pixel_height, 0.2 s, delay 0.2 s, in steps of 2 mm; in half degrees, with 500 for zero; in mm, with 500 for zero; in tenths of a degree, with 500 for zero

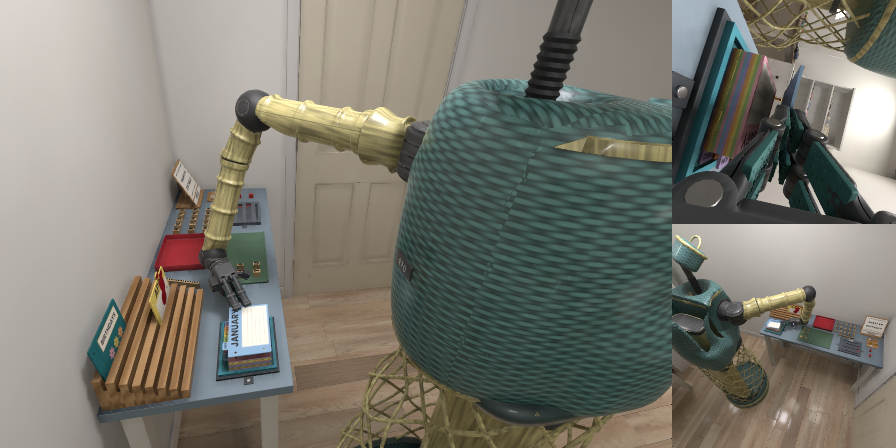R -212 711 739, 58 12 -81, 3 -99 -13, 2. Base. Camera 1596, 4 50 87, 100 -8 0

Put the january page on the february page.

R240306438500500500498 B500500500
